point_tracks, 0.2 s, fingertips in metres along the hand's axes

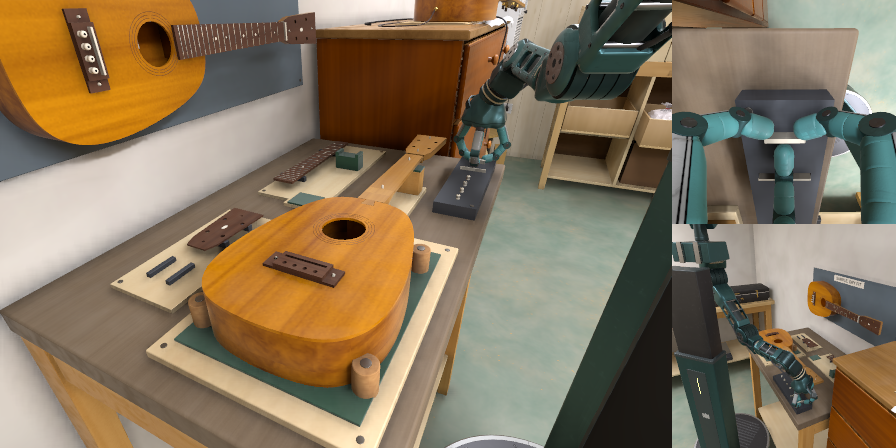R 335 -144 907, 2 87 49, 54 40 -74, 21, tips 0 -19 136, 16 9 136, -16 9 136. Base. Camera 343, -2 -87 -50
0: (484.2, 111.5, 0.848)
1: (468.6, 160.2, 0.922)
2: (482.6, 165.1, 0.892)
3 thumb: (0.000, -0.019, 0.136)
4 index: (0.016, 0.009, 0.136)
5 middle: (-0.016, 0.009, 0.136)
base: (0.000, 0.000, 0.000)

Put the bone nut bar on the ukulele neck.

0: (484.2, 112.1, 0.848)
1: (468.4, 160.7, 0.922)
2: (482.9, 165.8, 0.891)
3 thumb: (0.000, -0.020, 0.136)
4 index: (0.017, 0.010, 0.136)
5 middle: (-0.017, 0.010, 0.136)
